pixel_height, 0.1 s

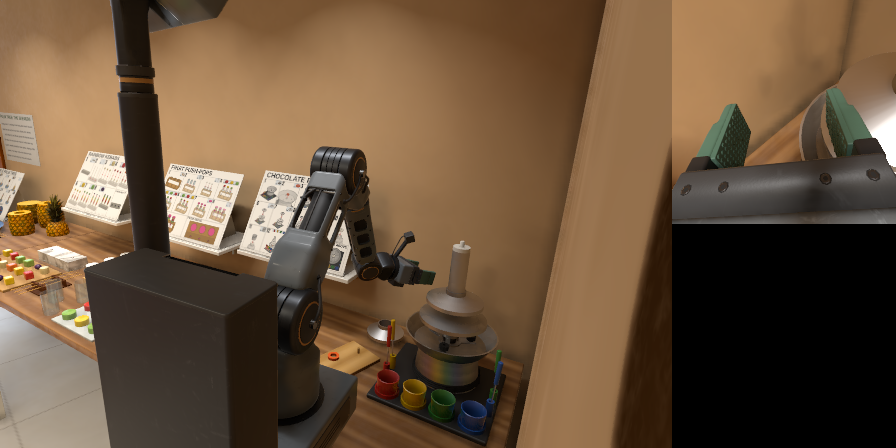R 264 456 1088, 89 26 37, 39 0 -92, 72. Base. Camera 727, 1 28 96, 100 -4 0

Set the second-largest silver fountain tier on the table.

R428274287499519504500 B500500500
